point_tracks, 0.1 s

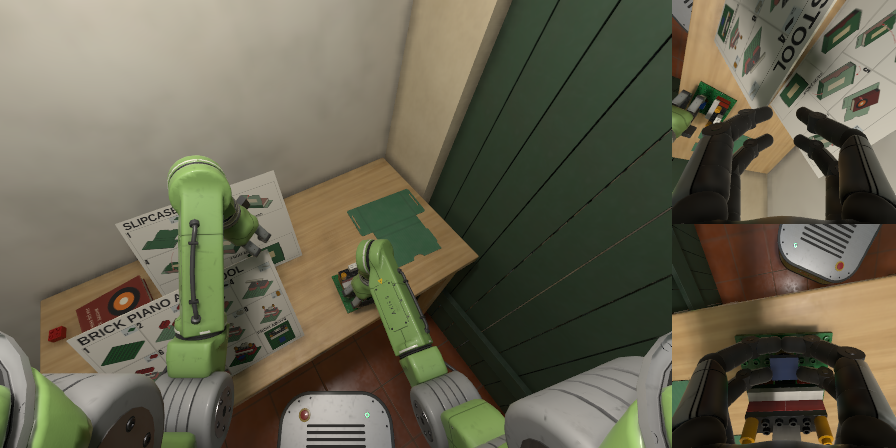R 88 219 863, 0 57 82, -93 31 -22, 0, tips 19 -9 130, 18 4 130, -18 21 130, -18 -21 130. L -198 34 658, 0 34 94, -87 -46 17, 25, tips 19 21 147, 18 -21 146, -18 -20 147, -18 20 147. Base. Head 0 55. Camera 864, 0 -57 -82
0: (368.7, 280.2, 0.764)
1: (367.8, 295.7, 0.865)
2: (361.7, 298.2, 0.860)
3: (0.019, -0.009, 0.130)
4: (0.018, 0.004, 0.130)
5: (-0.018, 0.021, 0.130)
6: (-0.018, -0.021, 0.130)
10: (229.2, 219.3, 0.545)
11: (239.0, 233.4, 0.661)
12: (255.5, 242.9, 0.654)
13: (0.019, 0.021, 0.147)
14: (0.018, -0.021, 0.146)
15: (-0.018, -0.020, 0.147)
16: (-0.018, 0.020, 0.147)
base: (0.000, 0.000, 0.000)
head: (0.000, 0.961)

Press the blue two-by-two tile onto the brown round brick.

0: (368.6, 280.1, 0.766)
1: (367.8, 295.7, 0.866)
2: (361.5, 298.1, 0.862)
3: (0.019, -0.007, 0.130)
4: (0.018, 0.002, 0.129)
5: (-0.018, 0.020, 0.130)
6: (-0.018, -0.020, 0.130)
10: (229.3, 219.2, 0.545)
11: (239.1, 233.4, 0.661)
12: (255.4, 242.8, 0.654)
14: (0.018, -0.021, 0.147)
15: (-0.018, -0.020, 0.146)
head: (0.002, 0.960)
